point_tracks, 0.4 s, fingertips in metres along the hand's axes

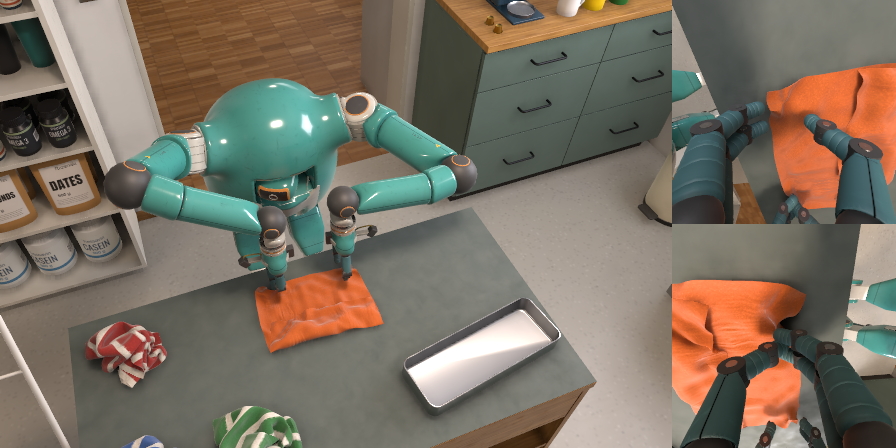R -143 148 1471, 0 64 77, -32 -72 61, 0, tips 0 -3 143, 12 -3 144, -12 0 145. L 19 106 1505, 1 66 75, 17 74 -65, 41, tips 0 31 145, 12 -29 148, -12 -25 147. Base. Camera 2101, -1 -66 -76
0: (273.3, 253.4, 1.379)
1: (278.4, 286.0, 1.465)
2: (276.2, 279.6, 1.477)
3 thumb: (0.000, -0.003, 0.143)
4 index: (0.012, -0.003, 0.144)
5 middle: (-0.012, 0.000, 0.145)
10: (342.1, 234.1, 1.416)
11: (344.5, 274.5, 1.485)
12: (340.2, 255.5, 1.525)
13 thumb: (0.000, 0.031, 0.145)
14 index: (0.012, -0.029, 0.148)
15 middle: (-0.012, -0.025, 0.147)
base: (0.000, 0.000, 0.000)

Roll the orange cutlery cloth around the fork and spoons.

0: (273.2, 253.5, 1.379)
1: (278.3, 286.1, 1.465)
2: (276.2, 279.7, 1.477)
3 thumb: (0.000, 0.015, 0.133)
4 index: (0.012, -0.014, 0.137)
5 middle: (-0.012, -0.016, 0.137)
10: (344.1, 235.9, 1.420)
11: (346.0, 275.6, 1.491)
12: (342.2, 257.3, 1.529)
13 thumb: (0.000, 0.029, 0.145)
14 index: (0.012, -0.028, 0.147)
15 middle: (-0.012, -0.026, 0.146)
